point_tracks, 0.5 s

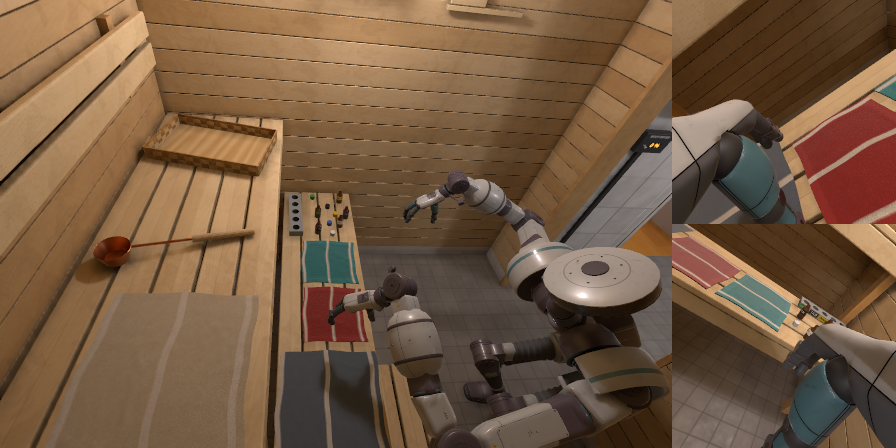R 407 -22 1629, -11 71 69, -99 -6 -9, 109, tips 21 -6 153, 30 122 155, 6 123 154. L 59 333 1199, -11 71 69, 99 5 11, 119, tips 22 14 152, 30 -130 154, 6 -130 154. Base. Camera 1230, 11 -71 -69
0: (426.5, 199.5, 1.545)
1: (432.0, 219.3, 1.634)
2: (406.2, 217.6, 1.623)
3: (0.021, -0.006, 0.153)
4: (0.030, 0.122, 0.155)
5: (0.006, 0.123, 0.154)
10: (356.7, 297.7, 1.116)
11: (370.7, 316.9, 1.206)
12: (332.1, 316.2, 1.192)
13: (0.022, 0.014, 0.152)
14: (0.030, -0.130, 0.154)
15: (0.006, -0.130, 0.154)
base: (0.000, 0.000, 0.000)

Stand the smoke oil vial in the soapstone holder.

0: (413.7, 203.8, 1.499)
1: (416.2, 224.3, 1.583)
2: (397.3, 221.7, 1.581)
3: (0.021, 0.014, 0.153)
4: (0.030, 0.102, 0.155)
5: (0.006, 0.102, 0.154)
10: (356.6, 297.8, 1.116)
11: (370.6, 317.0, 1.207)
12: (332.1, 316.2, 1.192)
